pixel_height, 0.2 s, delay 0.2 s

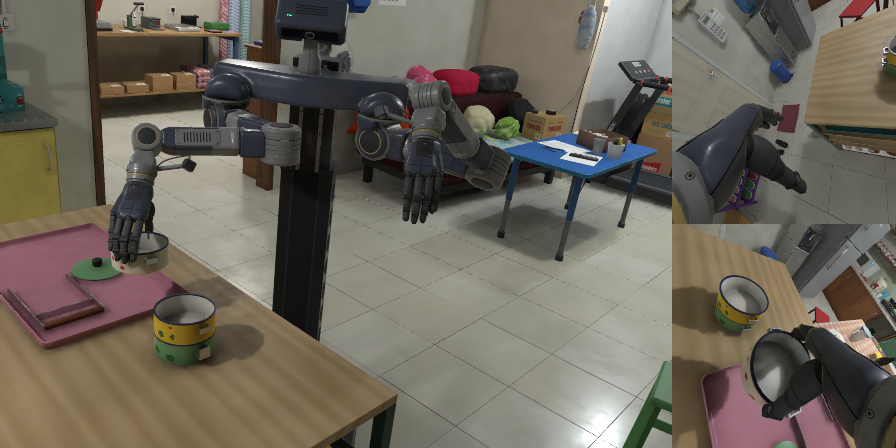R -374 596 1226, 1 100 0, -3 0 -100, 96, tips 15 -12 122, 21 118 115, 4 118 119, -13 113 118, -27 108 99. L 194 434 1191, 0 100 0, 13 0 99, 96, tips 15 12 123, 21 -106 124, 4 -106 125, -13 -107 122, -28 -104 102. Base. Camera 748, 4 38 92, 100 -9 0

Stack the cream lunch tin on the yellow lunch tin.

R161257165499492499500t499529503i500486505m500487503r501497501l499502497 L408205314 B500500500
